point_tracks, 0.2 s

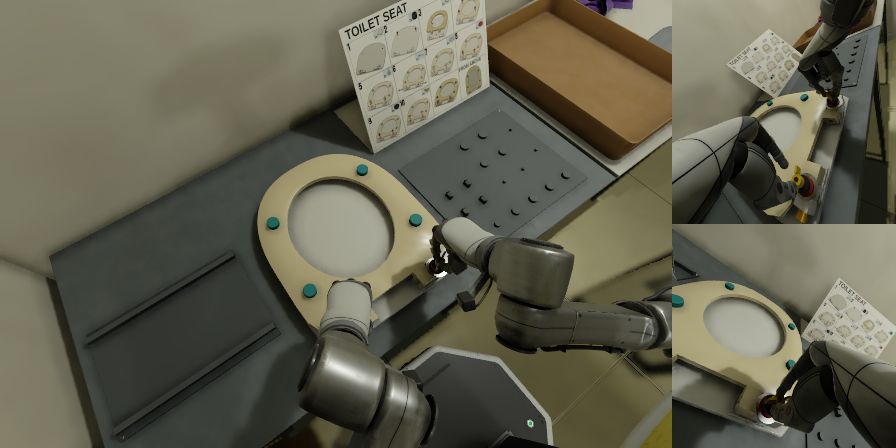R 207 68 666, 4 44 90, -41 -81 41, 5, tips 16 34 134, 19 61 136, 7 49 68, -11 47 60. L 35 164 591, 4 45 89, -7 89 -45, 10, tips 16 -32 134, 16 -69 135, 7 -47 81, -11 -43 71. Base. Camera 711, -4 -46 -89
0: (457.5, 232.3, 0.558)
1: (443.6, 263.0, 0.661)
2: (436.7, 252.1, 0.671)
3: (0.016, 0.034, 0.134)
4: (0.019, 0.061, 0.136)
5: (0.007, 0.049, 0.068)
6: (-0.011, 0.047, 0.060)
10: (356.3, 299.7, 0.484)
11: (354.8, 325.4, 0.584)
12: (355.6, 308.2, 0.598)
13: (0.016, -0.032, 0.134)
14: (0.016, -0.069, 0.135)
15: (0.007, -0.047, 0.081)
16: (-0.011, -0.043, 0.071)
base: (0.000, 0.000, 0.000)

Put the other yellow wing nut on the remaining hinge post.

0: (457.3, 232.9, 0.559)
1: (443.4, 263.2, 0.662)
2: (436.9, 252.8, 0.672)
3: (0.016, 0.033, 0.134)
4: (0.019, 0.062, 0.136)
5: (0.007, 0.048, 0.067)
10: (356.1, 299.7, 0.484)
11: (354.6, 325.5, 0.584)
12: (355.4, 308.2, 0.598)
13: (0.015, -0.032, 0.134)
16: (-0.011, -0.043, 0.072)
